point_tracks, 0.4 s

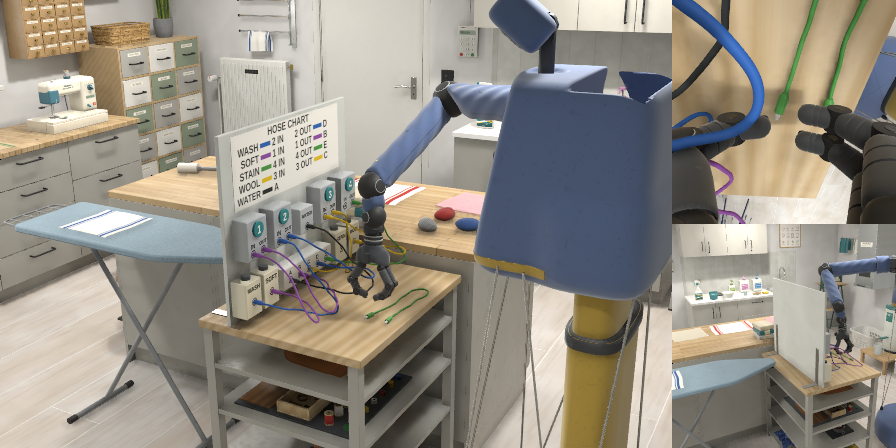R 112 235 2646, -2 98 18, 88 11 -46, 25, tips 0 -25 158, 15 23 160, -15 23 160. Base. Camera 1134, -2 -95 -32
0: (371.6, 260.2, 2.624)
1: (364.0, 296.0, 2.656)
2: (376.8, 298.1, 2.635)
3: (0.000, -0.025, 0.158)
4: (0.015, 0.023, 0.160)
5: (-0.015, 0.023, 0.160)
base: (0.000, 0.000, 0.000)

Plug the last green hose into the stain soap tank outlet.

0: (372.5, 273.5, 2.638)
1: (364.5, 308.1, 2.676)
2: (375.9, 311.3, 2.648)
